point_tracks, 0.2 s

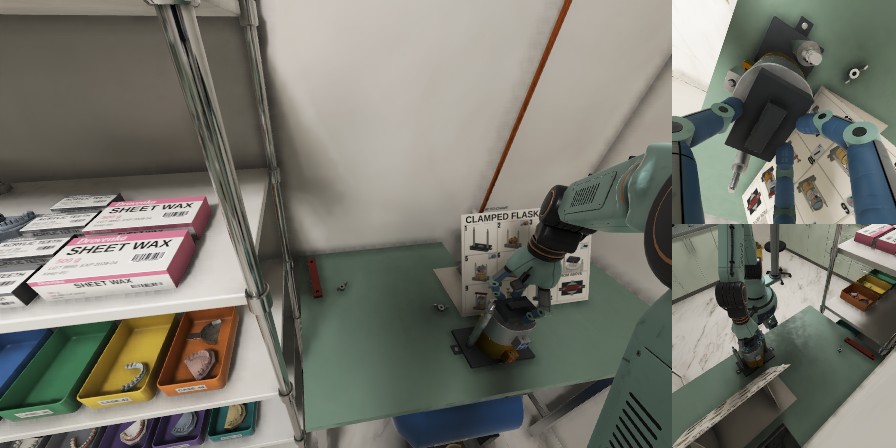R 411 176 588, 0 80 60, -14 -59 80, 45, tips 0 -49 147, 17 11 144, -18 11 144. Base. Camera 663, 0 -80 -60
0: (535.6, 261.8, 0.516)
1: (521.4, 310.4, 0.562)
2: (502.0, 287.4, 0.613)
3: (0.000, -0.049, 0.147)
4: (0.017, 0.011, 0.144)
5: (-0.018, 0.011, 0.144)
base: (0.000, 0.000, 0.000)

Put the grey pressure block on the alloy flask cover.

0: (535.3, 262.5, 0.518)
1: (518.1, 307.7, 0.570)
2: (503.5, 290.2, 0.609)
3: (0.000, -0.029, 0.143)
4: (0.016, -0.001, 0.141)
5: (-0.018, 0.000, 0.141)
